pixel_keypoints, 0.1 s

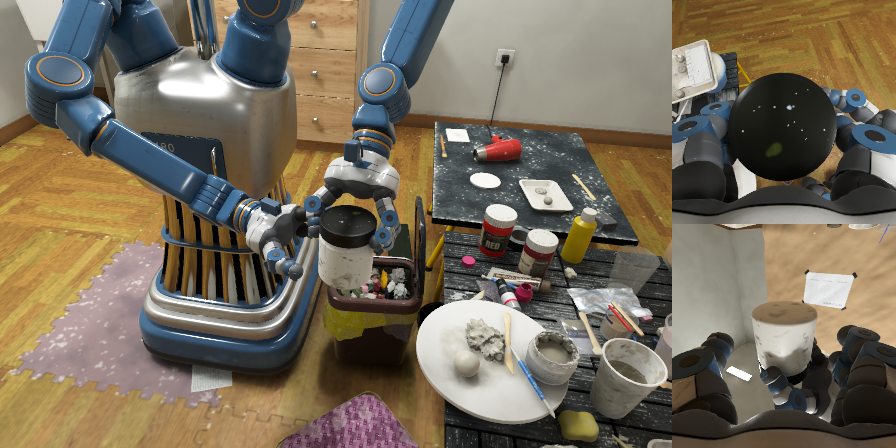R -31 35 694, 82 34 -46, 57 -48 67, 98, tips 0 -61 117, 15 60 118, -15 60 118. L 17 10 646, -26 94 -20, -94 -20 27, 69, tips 0 46 116, 16 -46 117, -16 -45 117. Camera 777, 1 -81 -59

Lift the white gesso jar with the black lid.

R434503482472574483516516478t500506501i500495501m500495501 L532393500487501497536516503t500475493i490522495m512521495
